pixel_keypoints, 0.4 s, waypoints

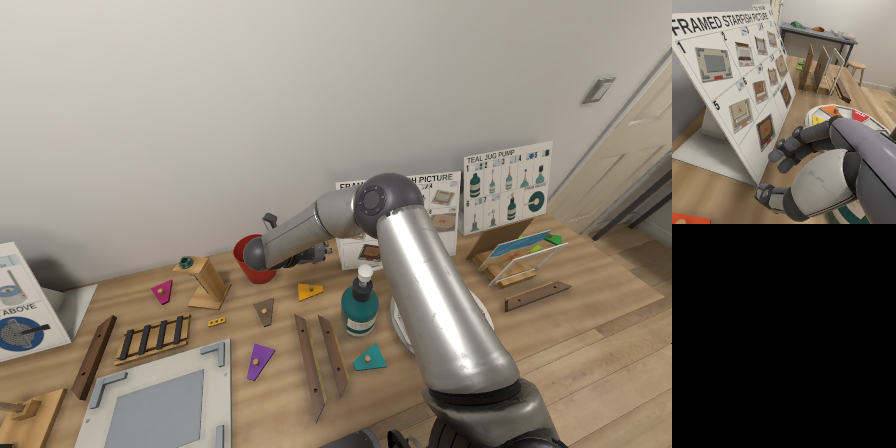R -56 69 664, 1 12 99, 100 -2 0, 21, tips 13 23 104, 20 56 105, 5 56 105, -8 34 55. Base. Camera 700, 0 -70 -71

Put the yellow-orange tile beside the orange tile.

R479583596462586555476575581t500500500i500500500m500500500r500499499 B500500500
